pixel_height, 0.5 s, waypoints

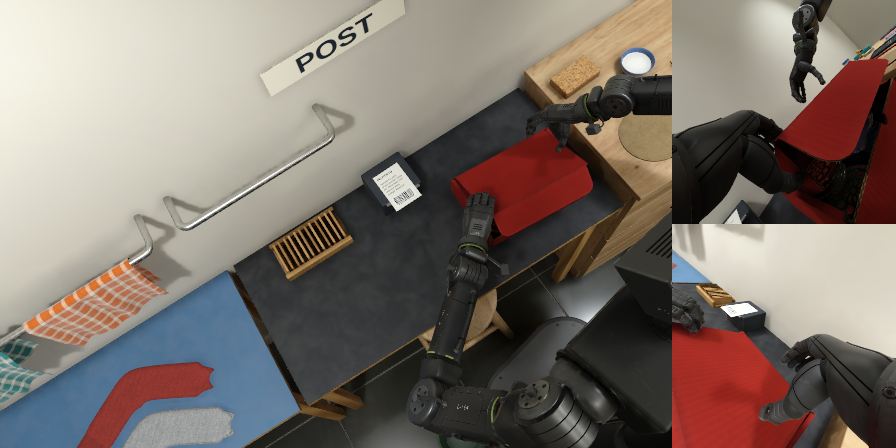R 237 1332 676, -27 90 -33, -81 -3 58, 62, tips 13 2 104, 17 76 106, 3 77 105, -10 77 102, -23 78 91. L 94 1371 525, 16 78 61, -21 63 -75, 43, tips 13 -12 104, 18 -67 105, 3 -67 105, -10 -68 102, -23 -69 92. Base. Camera 1502, -18 92 35, 98 19 0

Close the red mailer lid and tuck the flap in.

R520141160471507481501t500500500i500501500m500501500r500501500l500501500 L486209130500500500497t502498500i501502500m500500501r500500500l500499500 B500500500
